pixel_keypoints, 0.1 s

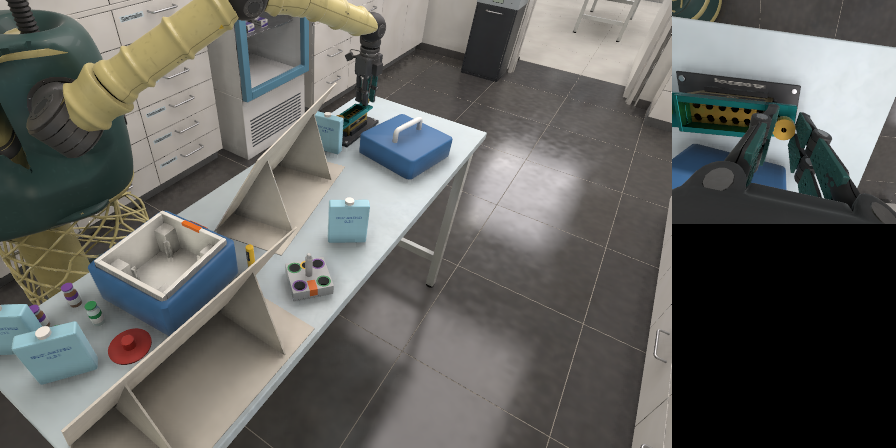R 102 -440 1510, -4 74 67, 70 -46 55, 24. Base. Camera 1589, 4 -74 -67

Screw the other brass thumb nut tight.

R531257501526309507531308494 B500500500
